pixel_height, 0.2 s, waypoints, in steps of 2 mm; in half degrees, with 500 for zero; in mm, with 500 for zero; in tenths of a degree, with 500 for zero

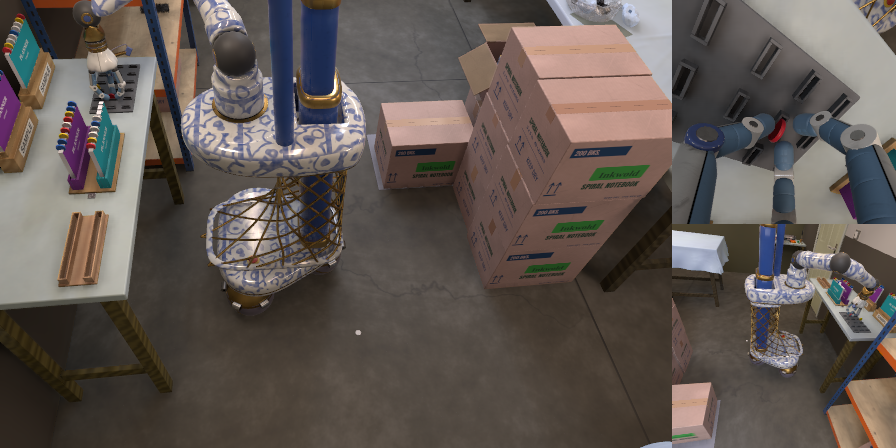R -653 1120 1311, 5 98 -19, 22 -20 -96, 20, tips 0 -18 146, 15 9 146, -16 9 147. Base. Camera 1915, 4 80 59, 100 -6 0

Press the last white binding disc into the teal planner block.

R110090403500500500501t500500500i500500500m500500499 B500500500
